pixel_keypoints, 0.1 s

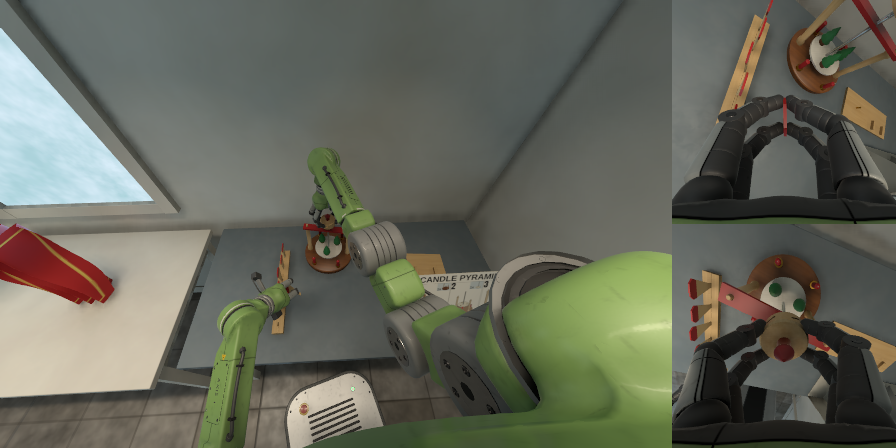R -31 -15 830, 1 64 77, 93 -30 23, 34, tips 19 -25 145, 18 25 145, -18 25 145, -18 -24 145. L -158 211 732, 19 -1 98, 86 -49 -17, 0, tips 18 7 146, 18 -7 146, -18 -5 146, -18 8 146. Base. Camera 866, 0 -63 -78

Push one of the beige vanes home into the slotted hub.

R489457500486495502495490498t499526490i502463481m502462482r502538480 L436590529459567515454576522t500487494i500519490m500520489r500480490 B500500500
